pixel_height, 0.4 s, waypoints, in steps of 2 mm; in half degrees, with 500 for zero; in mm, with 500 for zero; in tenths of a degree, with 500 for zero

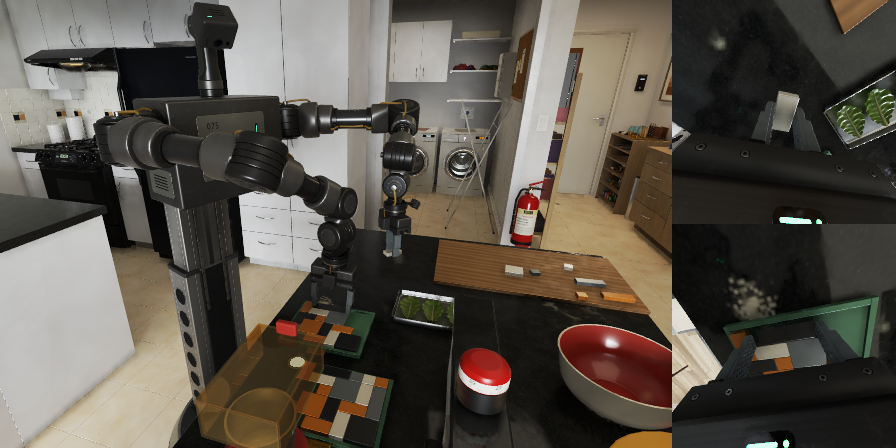R -13 554 839, -7 100 3, 95 7 -30, 82. L 171 484 1024, 0 100 0, 38 0 -92, 25. Base. Camera 1496, 0 36 93, 100 0 0

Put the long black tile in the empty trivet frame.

R325303470 L392249506500500500496 B500500500
